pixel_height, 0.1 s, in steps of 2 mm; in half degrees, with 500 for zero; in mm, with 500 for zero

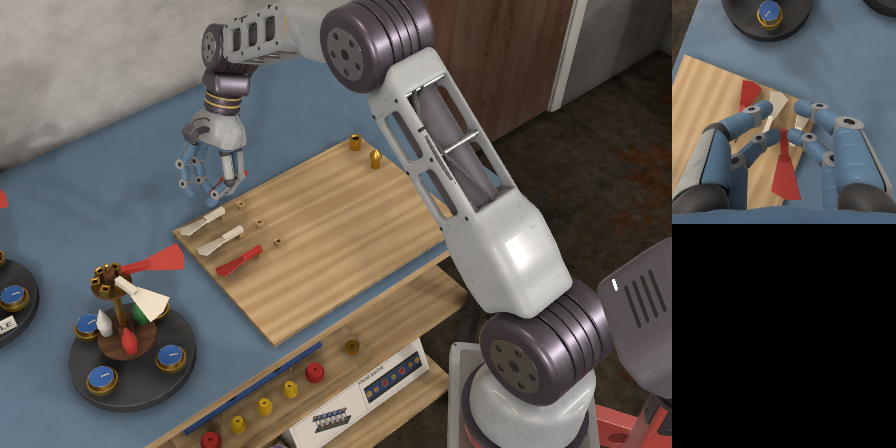R -216 978 998, -21 90 -37, -88 -1 48, 22, tips 19 -19 146, 18 19 147, -18 10 144, -18 -11 144. Camera 1906, 0 73 69, 100 0 0

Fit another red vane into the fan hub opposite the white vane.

R189198478501474499499t500500500i500500500m500485492r500516492
